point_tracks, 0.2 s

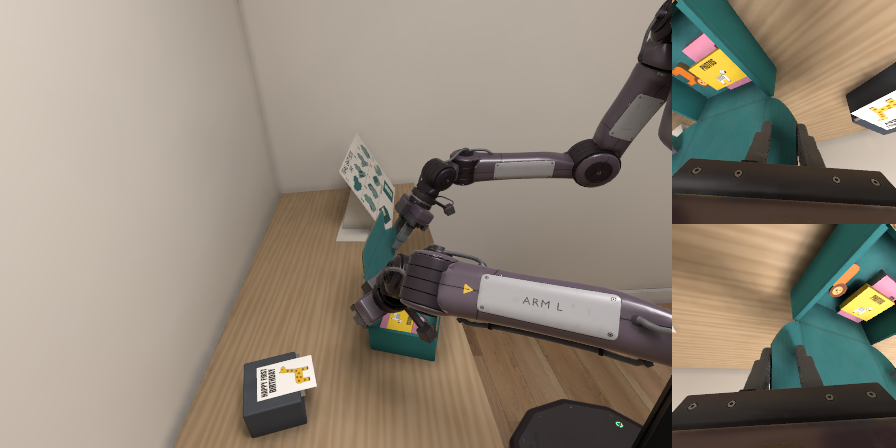R 155 46 944, -49 82 31, 23 47 -86, 29. L 62 186 726, -26 48 84, -80 38 -47, 30. Base. Camera 1494, -11 -86 -50
0: (417.8, 202.9, 0.906)
1: (389.5, 235.6, 0.965)
2: (396.2, 244.8, 0.923)
10: (387.5, 294.9, 0.626)
11: (355.8, 319.0, 0.715)
12: (373.9, 307.0, 0.738)
base: (0.000, 0.000, 0.000)

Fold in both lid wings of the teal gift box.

0: (424.5, 205.9, 0.892)
1: (395.3, 237.0, 0.957)
2: (399.3, 245.8, 0.920)
10: (399.1, 292.9, 0.628)
11: (363.7, 319.8, 0.710)
12: (378.5, 306.9, 0.737)
